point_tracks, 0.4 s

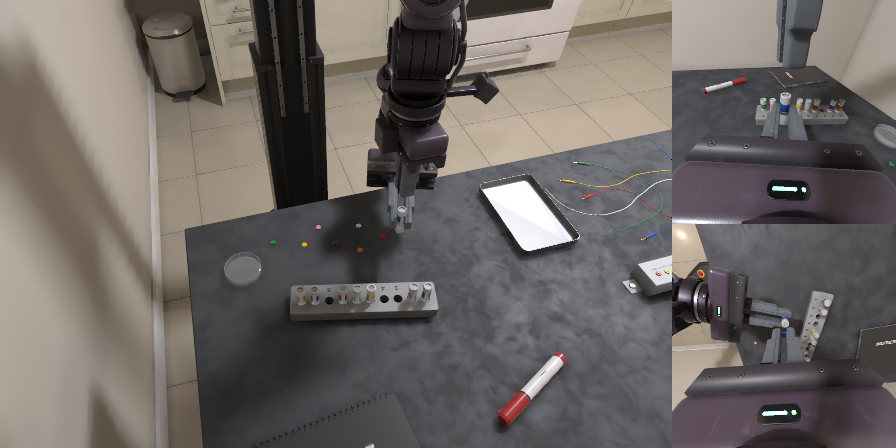R 98 -56 676, 2 66 75, 27 72 -64, 8. L 100 -7 735, -8 87 -49, -100 -5 7, 11. Camera 642, -1 -66 -75
0: (413.1, 112.6, 0.586)
1: (400.5, 176.7, 0.685)
2: (407.7, 189.8, 0.667)
10: (400.4, 156.5, 0.794)
11: (389.3, 218.1, 0.736)
12: (409.7, 219.2, 0.734)

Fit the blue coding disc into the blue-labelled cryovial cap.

0: (412.8, 113.9, 0.585)
1: (400.4, 178.1, 0.684)
2: (407.2, 190.6, 0.667)
10: (400.3, 156.5, 0.794)
11: (390.9, 218.2, 0.736)
12: (408.1, 219.1, 0.734)
